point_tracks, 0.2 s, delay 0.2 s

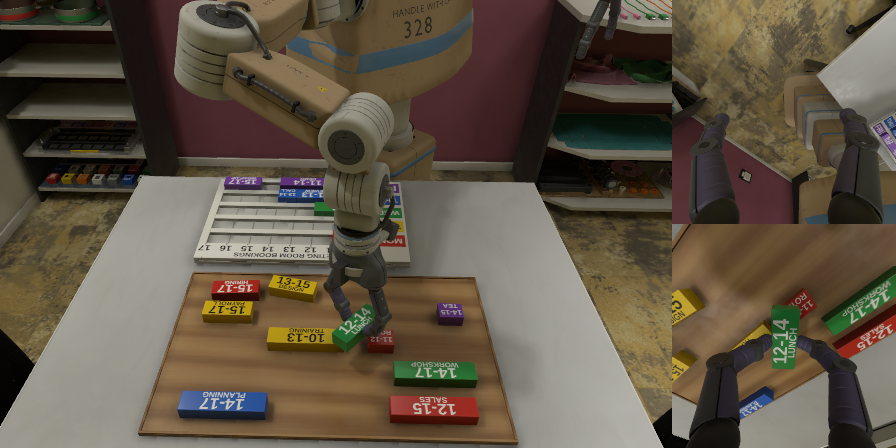R 31 143 758, 3 80 60, 74 39 -55, 24, tips 0 -20 146, 0 20 146. L 536 -374 1056, -1 78 63, -68 46 -57, 126, tips 0 75 146, 0 -74 147. Base. Camera 661, 0 -78 -63
0: (356.1, 257.9, 0.686)
1: (345.1, 312.6, 0.770)
2: (367.7, 327.3, 0.745)
3: (0.000, -0.020, 0.146)
4: (0.000, 0.020, 0.146)
10: (615.8, -21.7, 0.980)
11: (581.1, 50.6, 1.014)
12: (608.6, 32.4, 1.098)
13: (0.000, 0.075, 0.146)
14: (0.000, -0.074, 0.147)
base: (0.000, 0.000, 0.000)

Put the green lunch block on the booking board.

0: (374.5, 220.4, 0.750)
1: (367.3, 278.7, 0.826)
2: (385.4, 278.4, 0.824)
3: (0.000, -0.003, 0.139)
4: (0.000, -0.004, 0.135)
10: (615.7, -21.8, 0.980)
11: (581.0, 50.6, 1.014)
12: (608.5, 32.3, 1.097)
